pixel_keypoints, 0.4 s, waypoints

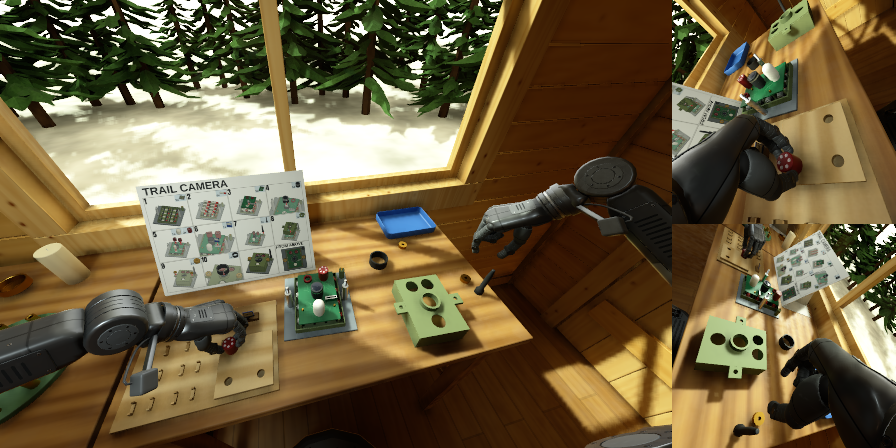R 356 63 537, -1 76 65, -96 -20 21, 23, tips 15 20 125, 15 73 126, 6 44 74, -10 40 66, -21 39 59. L -236 263 509, -1 76 65, -83 36 -43, 19, tips 16 -29 124, 24 -64 125, 6 -63 125, -10 -40 63, -21 -39 56. Base. Camera 566, 1 -76 -65

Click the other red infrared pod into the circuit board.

R678477500t500500500i500499500m500500500r500500500l500500500 L372630480386678489397668477t502480493i498511496m500512495r500500496l500500497 B500500500
